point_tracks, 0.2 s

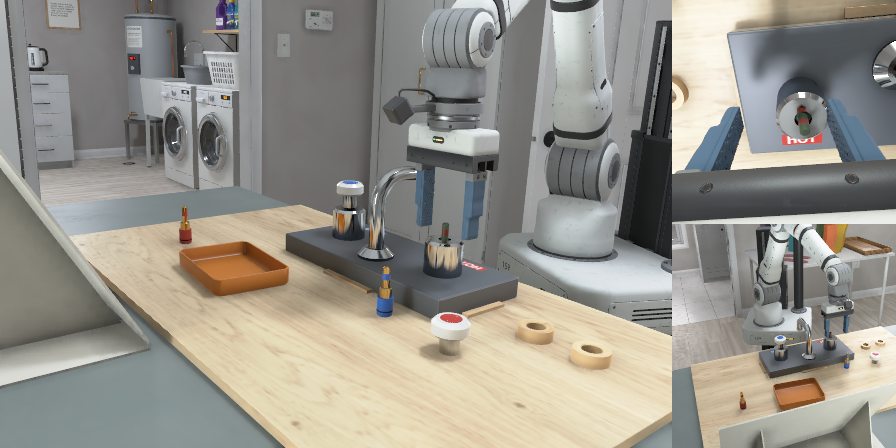R 140 -2 809, -2 97 25, -60 -21 77, 68. Camera 1117, 3 -97 -26
0: (451.9, 126.6, 0.778)
1: (472.1, 229.3, 0.775)
2: (421.1, 214.7, 0.842)

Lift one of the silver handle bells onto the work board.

0: (449.6, 141.5, 0.803)
1: (469.2, 241.1, 0.800)
2: (419.9, 225.7, 0.867)
